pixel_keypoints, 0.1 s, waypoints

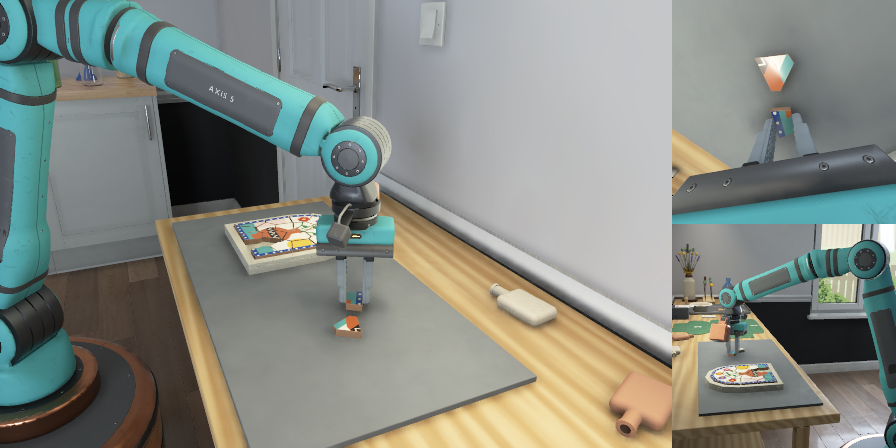R 29 107 778, 0 93 38, -100 -3 7, 24. Camera 1204, 0 -93 -38

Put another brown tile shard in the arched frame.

R506451505518564499493558511
